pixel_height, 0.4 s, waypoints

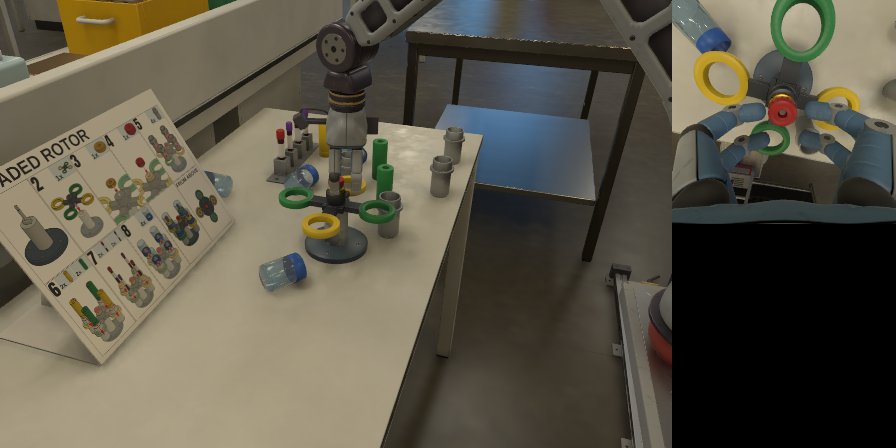R 17 473 902, -1 100 0, 4 0 100, 38, tips 18 -25 130, 18 29 131, -18 24 131, -18 -24 131. Base. Camera 601, 0 52 85, 100 0 0

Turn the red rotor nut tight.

R341181129501395500497t500500501i500497500m500500500r500500500 B500500500
